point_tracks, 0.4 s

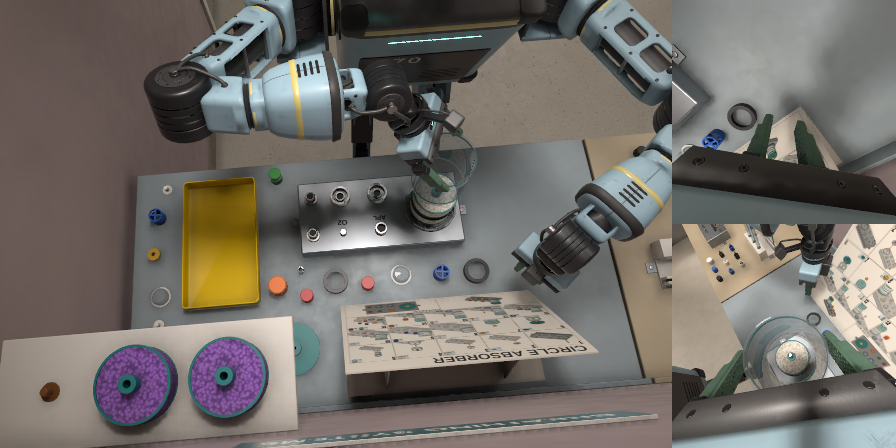R 203 -119 910, 61 41 68, -28 91 -29, 105. L 400 103 1050, 3 30 95, 70 68 -24, 31. Base. Camera 1133, -2 -31 -95
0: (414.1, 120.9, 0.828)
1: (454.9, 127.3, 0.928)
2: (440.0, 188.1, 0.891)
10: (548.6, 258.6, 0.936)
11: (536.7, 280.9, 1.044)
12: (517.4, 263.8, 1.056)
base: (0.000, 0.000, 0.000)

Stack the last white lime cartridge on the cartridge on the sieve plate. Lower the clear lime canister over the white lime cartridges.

0: (411.6, 134.2, 0.874)
1: (450.6, 139.9, 0.973)
2: (436.9, 195.8, 0.938)
10: (547.9, 258.8, 0.937)
11: (536.0, 281.0, 1.045)
12: (516.8, 263.8, 1.057)
